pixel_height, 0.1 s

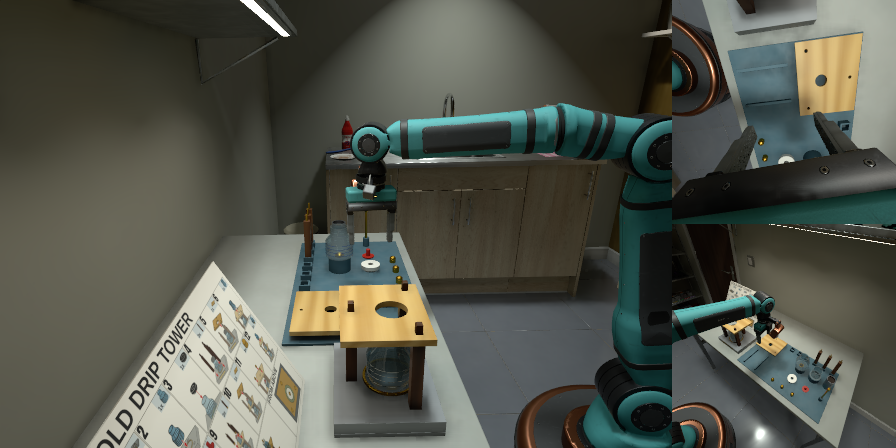R 75 354 902, 0 100 -1, -99 0 -11, 80. Camera 562, -1 33 94, 100 2 0

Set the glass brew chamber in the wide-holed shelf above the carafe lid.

R362229201501496500500
